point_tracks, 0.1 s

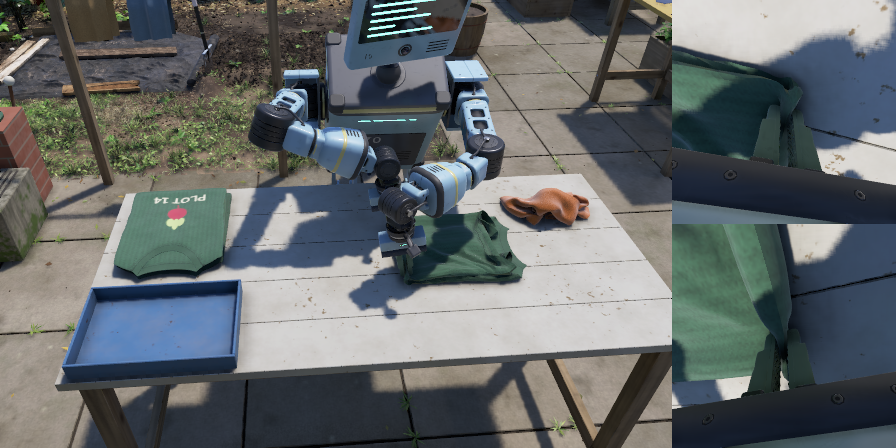R 164 1 1562, 17 77 62, -98 17 6, 9. L 179 117 1411, 17 77 62, -98 16 7, 9. Base. Camera 1798, 0 -78 -63
0: (388.1, 189.3, 1.488)
1: (397.8, 222.5, 1.561)
2: (387.8, 224.2, 1.563)
10: (400.4, 233.3, 1.337)
11: (399.2, 269.7, 1.412)
12: (410.6, 267.9, 1.410)
base: (0.000, 0.000, 0.000)

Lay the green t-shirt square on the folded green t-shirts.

0: (389.2, 188.6, 1.486)
1: (397.9, 222.0, 1.560)
2: (389.5, 223.4, 1.561)
10: (401.9, 233.4, 1.336)
11: (401.6, 269.4, 1.412)
12: (411.3, 267.9, 1.410)
